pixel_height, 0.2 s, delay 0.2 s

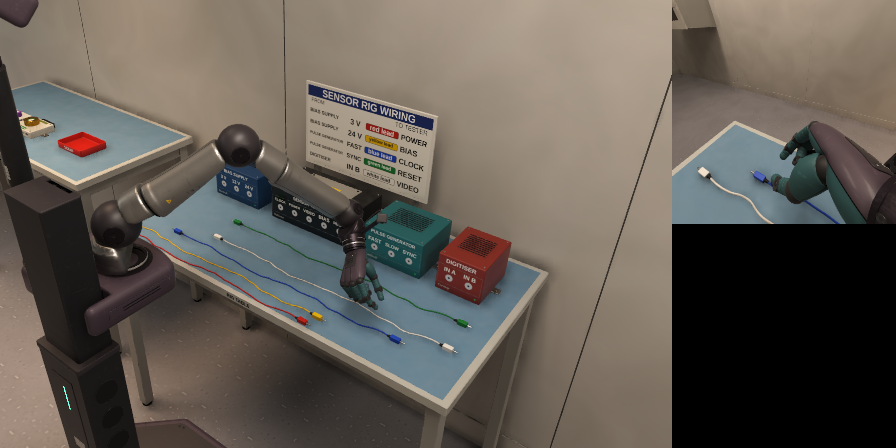R 132 970 1200, 55 80 -26, -43 0 -90, 13, tips 15 27 124, 15 66 125, 6 44 74, -10 40 66, -22 39 60. Base. Camera 1077, 2 53 85, 100 -3 0

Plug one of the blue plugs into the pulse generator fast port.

R379312072500500500501t500500500i500500500m500500500r500500499l500500500 B500500500
